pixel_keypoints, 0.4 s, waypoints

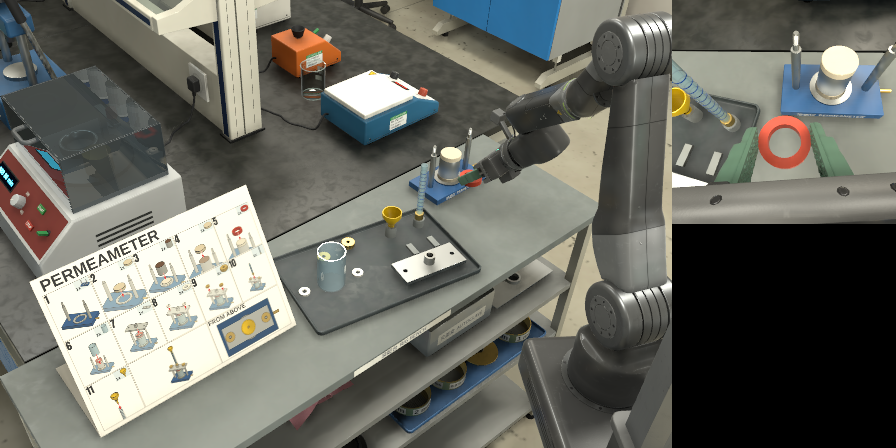R 303 -111 1687, -51 25 83, 69 -46 56, 49. Base. Camera 1140, 1 -76 -65

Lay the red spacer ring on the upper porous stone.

R675360546631395544645379540 B500500500
